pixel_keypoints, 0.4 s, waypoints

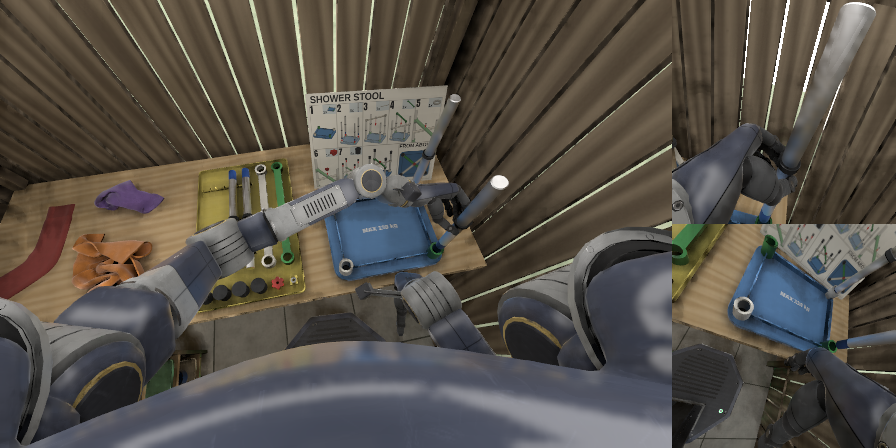R 153 198 614, 3 76 65, 16 -65 75, 96, tips 15 -12 123, 21 106 124, 4 106 125, -13 107 122, -28 104 102. L 274 1 565, 60 74 29, -76 64 -5, 19, tips 16 -30 124, 21 -62 125, 4 -64 125, -12 -57 121, -27 -60 109. Base. Head -6 64. Camera 1566, 0 -44 -90

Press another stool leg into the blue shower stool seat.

R570575500 L594439513617506513625497512t499490497i500503499m500506498r500501500l500500500 E501499
